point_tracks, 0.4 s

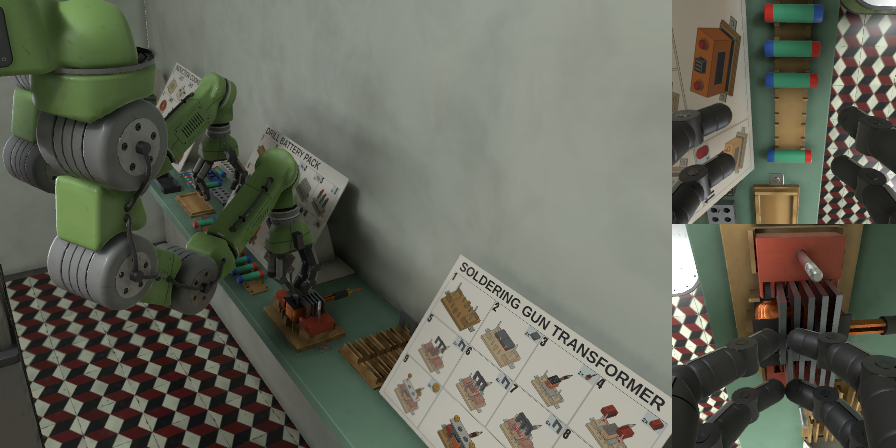R -81 132 1215, 12 93 35, 84 -29 45, 4, tips 19 -10 146, 18 10 146, -18 8 145, -18 -7 146. L -293 -85 1480, -6 88 47, -86 20 -48, 66, tips 18 41 146, 18 -41 146, -18 -41 146, -18 41 147. Base. Camera 787, 6 -88 -47
0: (287.1, 233.1, 1.173)
1: (290.9, 288.1, 1.210)
2: (300.8, 284.3, 1.220)
3: (0.019, -0.010, 0.146)
4: (0.018, 0.010, 0.146)
5: (-0.018, 0.008, 0.145)
6: (-0.018, -0.007, 0.146)
10: (217.6, 144.8, 1.424)
11: (203.1, 192.4, 1.460)
12: (235.2, 186.6, 1.501)
13: (0.018, 0.041, 0.146)
14: (0.018, -0.041, 0.146)
15: (-0.018, -0.041, 0.146)
16: (-0.018, 0.041, 0.147)
base: (0.000, 0.000, 0.000)

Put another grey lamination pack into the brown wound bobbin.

0: (287.2, 233.3, 1.172)
1: (289.6, 288.7, 1.208)
2: (302.4, 283.7, 1.222)
3: (0.019, -0.014, 0.146)
4: (0.018, 0.015, 0.146)
5: (-0.018, 0.014, 0.146)
6: (-0.018, -0.014, 0.147)
10: (217.6, 144.9, 1.424)
11: (202.9, 192.4, 1.460)
12: (235.3, 186.6, 1.501)
